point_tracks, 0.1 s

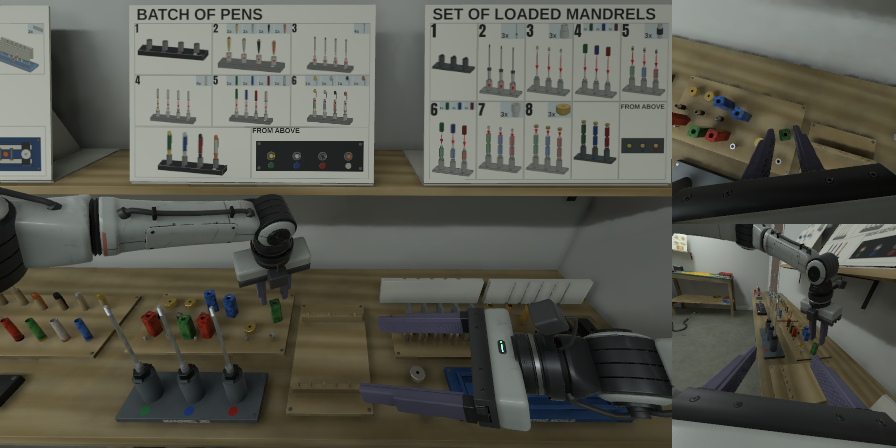R 60 181 411, -89 14 43, 31 -49 81, 100. L -135 153 641, -15 62 77, 92 -21 35, 34. Base. Head 4 31. Camera 1367, 0 -86 -52
0: (473.5, 359.0, 0.360)
1: (369.2, 395.6, 0.362)
2: (386.2, 321.3, 0.460)
10: (271.8, 266.1, 0.549)
11: (284.6, 290.6, 0.651)
12: (260.1, 297.8, 0.632)
base: (0.000, 0.000, 0.000)
head: (0.072, 0.542)

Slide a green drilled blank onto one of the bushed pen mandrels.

0: (473.5, 359.0, 0.360)
1: (369.1, 395.6, 0.362)
2: (386.2, 321.3, 0.460)
10: (272.6, 271.5, 0.555)
11: (285.1, 295.0, 0.657)
12: (260.8, 302.2, 0.639)
